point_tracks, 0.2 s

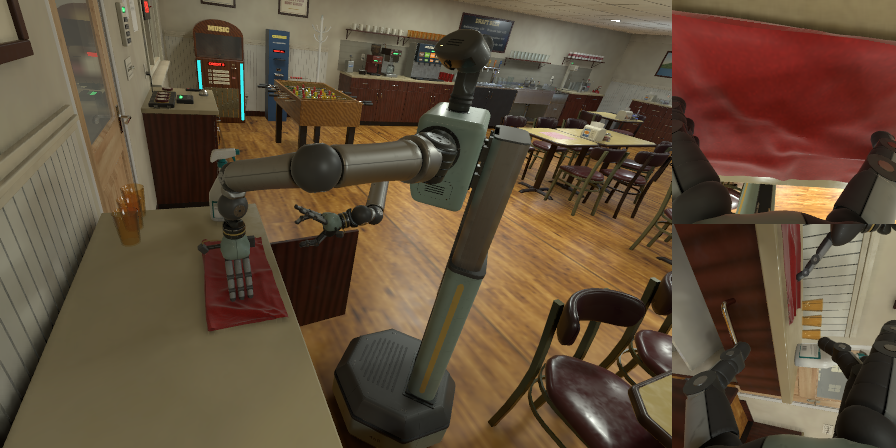R -123 31 1208, -93 27 -24, -10 -83 -55, 80, tips 0 -50 145, 23 103 129, 0 48 146, -23 95 136. L -291 154 994, -10 87 49, -37 -49 79, 126, tips 0 103 125, 23 -102 129, 0 -101 129, -23 -102 129. Camera 1562, 11 -86 -49
0: (332.0, 222.7, 1.237)
1: (302.7, 242.9, 1.235)
2: (298.4, 220.2, 1.180)
3: (0.000, -0.050, 0.145)
4: (0.023, 0.103, 0.129)
5: (0.000, 0.048, 0.146)
6: (-0.023, 0.095, 0.136)
10: (233.9, 241.1, 0.936)
11: (232.6, 261.0, 1.052)
12: (239.4, 291.6, 0.937)
13: (0.000, 0.103, 0.125)
14: (0.023, -0.102, 0.129)
15: (0.000, -0.101, 0.129)
16: (-0.023, -0.102, 0.129)

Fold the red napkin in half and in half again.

0: (332.0, 222.7, 1.237)
1: (302.7, 243.0, 1.236)
2: (298.4, 220.1, 1.180)
6: (-0.023, 0.100, 0.131)
10: (233.9, 241.9, 0.937)
11: (232.7, 261.6, 1.054)
12: (239.4, 292.3, 0.938)
14: (0.023, -0.103, 0.129)
15: (0.000, -0.103, 0.128)
16: (-0.023, -0.103, 0.128)
